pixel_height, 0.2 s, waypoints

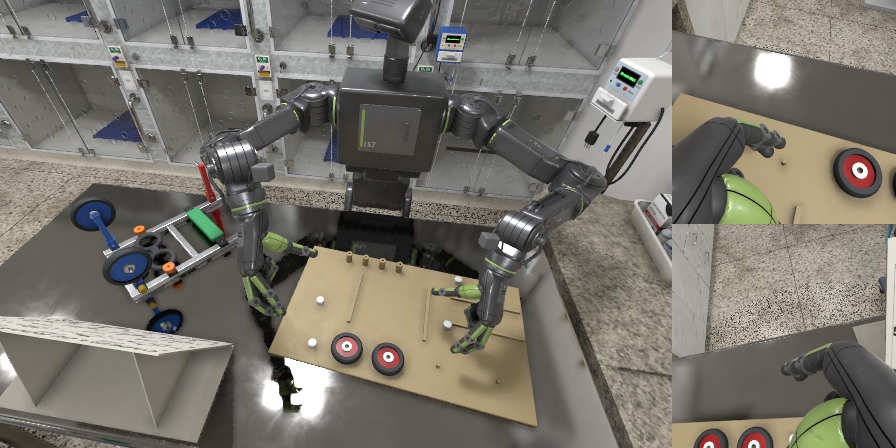R -68 481 362, 70 71 -11, -48 35 -80, 96, tips 15 -12 123, 23 102 125, 7 106 125, -10 40 66, -22 39 59. L 232 619 373, -66 75 10, -24 -33 91, 96, tips 15 13 123, 24 -105 124, 6 -106 125, -10 -40 66, -21 -39 60. Base. Camera 725, 1 69 73, 100 -1 0

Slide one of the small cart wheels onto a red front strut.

R266277244t500501500i500503499m499500501r500500499l500500500 L399340092490500433500t500500500i500499500m500500500r500499500l500500500 B500500500
